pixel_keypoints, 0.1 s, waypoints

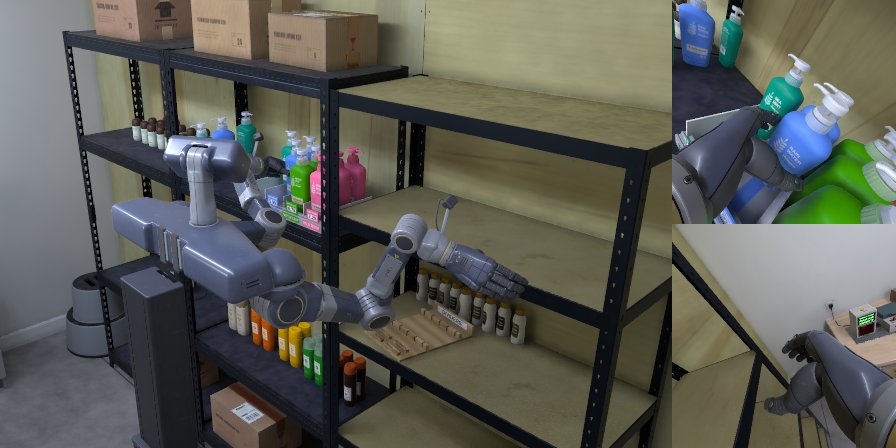R 379 112 1488, 80 32 50, 40 33 -85, 77, tips 15 0 124, 21 93 125, 4 92 126, -13 93 122, -27 93 108. L -159 -185 2364, 88 32 35, 24 34 -91, 96, tips 13 4 125, 21 -110 122, 4 -113 125, -13 -112 120, -29 -104 102. Base. Camera 1139, 0 -93 -37

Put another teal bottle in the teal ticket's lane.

R632550500656560502685589499t500500500i500501500m500501500r500501500l500501500 L415400496450425496444411496t500502500i500498499m500500500r500500500l499497498 B500500500
